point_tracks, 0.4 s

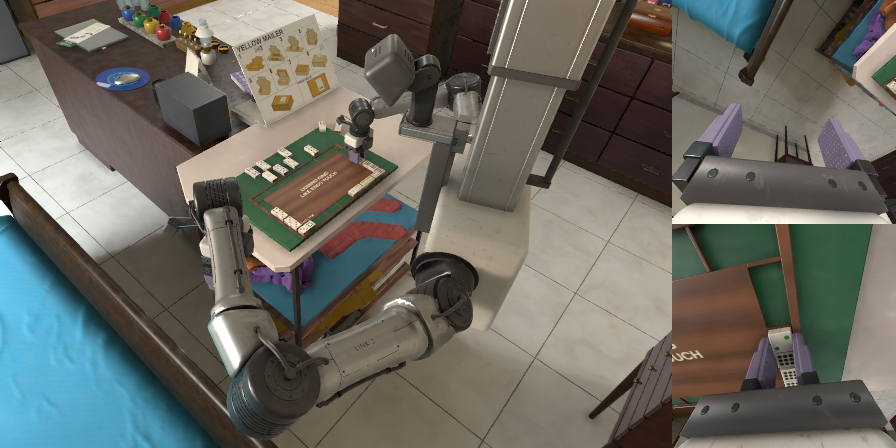R 74 -233 1596, -3 70 72, 66 -52 54, 23. L -203 81 896, -3 69 72, 31 -67 67, 94. Base. Camera 1010, 3 -69 -72
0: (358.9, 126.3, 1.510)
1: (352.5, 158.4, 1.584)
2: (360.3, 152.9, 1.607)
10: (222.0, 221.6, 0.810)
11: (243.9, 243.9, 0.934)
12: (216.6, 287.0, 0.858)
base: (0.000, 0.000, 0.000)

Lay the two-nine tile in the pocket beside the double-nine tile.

0: (358.9, 126.3, 1.510)
1: (351.3, 159.2, 1.581)
2: (361.5, 152.1, 1.611)
